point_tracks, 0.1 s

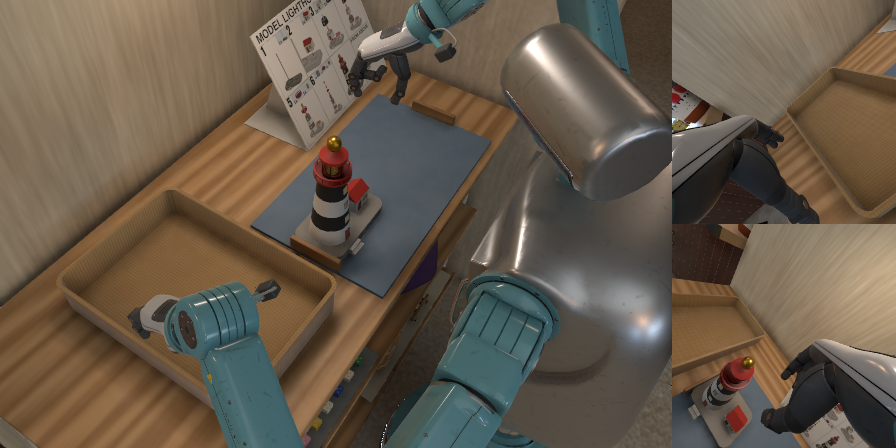R 70 -226 1005, -4 66 75, -96 -23 15, 32, tips 15 14 124, 15 79 125, 6 43 74. L -212 169 796, -4 64 77, 84 43 -32, 96, tips 15 12 123, 21 -106 124, 4 -106 125. Base. Camera 975, 4 -64 -77
0: (382.6, 29.9, 0.915)
1: (390.1, 95.8, 1.001)
2: (360.9, 89.8, 1.009)
3: (0.015, 0.014, 0.124)
4: (0.015, 0.079, 0.125)
5: (0.006, 0.043, 0.074)
10: (164.7, 299.0, 0.704)
11: (213.5, 367.7, 0.778)
12: (149.4, 325.4, 0.815)
13: (0.015, 0.012, 0.123)
14: (0.021, -0.106, 0.124)
15: (0.004, -0.106, 0.125)
base: (0.000, 0.000, 0.000)

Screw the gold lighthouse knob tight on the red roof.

0: (396.0, 19.7, 0.915)
1: (402.9, 86.4, 1.001)
2: (373.5, 80.6, 1.009)
4: (0.015, 0.080, 0.125)
10: (164.5, 298.9, 0.705)
11: (213.4, 367.7, 0.778)
12: (149.3, 325.5, 0.815)
